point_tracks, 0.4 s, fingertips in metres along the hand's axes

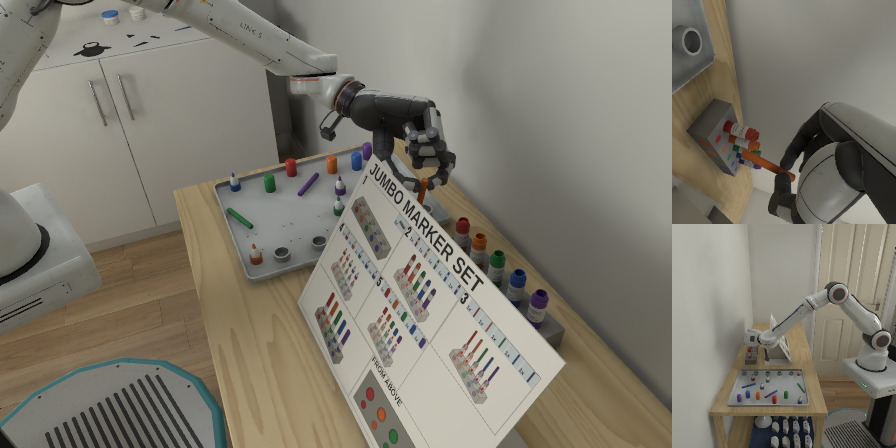R 147 -56 898, 22 88 -42, 98 -19 12, 0, tips 25 52 155, 26 79 157, 9 62 96, -14 58 86, -31 57 78. Base. Camera 715, -6 -77 -64
0: (404.7, 129.6, 0.949)
1: (418.9, 189.7, 0.897)
2: (430.6, 187.5, 0.899)
3 thumb: (0.025, 0.052, 0.155)
4 index: (0.026, 0.079, 0.157)
5 middle: (0.009, 0.062, 0.096)
6 ring: (-0.014, 0.058, 0.086)
7 little: (-0.031, 0.057, 0.078)
base: (0.000, 0.000, 0.000)

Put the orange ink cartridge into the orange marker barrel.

0: (437.5, 144.4, 0.924)
1: (468.9, 195.3, 0.852)
2: (480.0, 191.7, 0.856)
3 thumb: (0.025, 0.055, 0.153)
4 index: (0.027, 0.076, 0.155)
5 middle: (0.009, 0.063, 0.097)
6 ring: (-0.014, 0.059, 0.086)
7 little: (-0.030, 0.057, 0.077)
